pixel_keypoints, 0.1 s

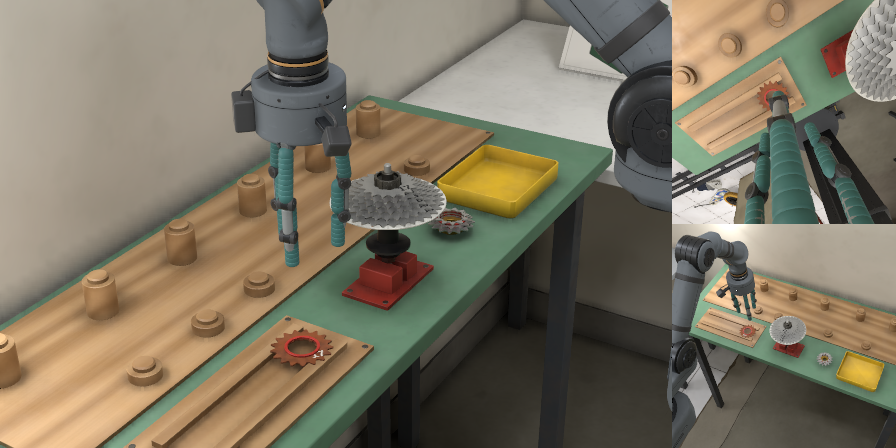R -35 15 1273, 2 87 50, 35 -47 81, 60. Base. Camera 775, -3 -88 -48

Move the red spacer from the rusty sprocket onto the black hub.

R458440510454605509471554508 B500500500
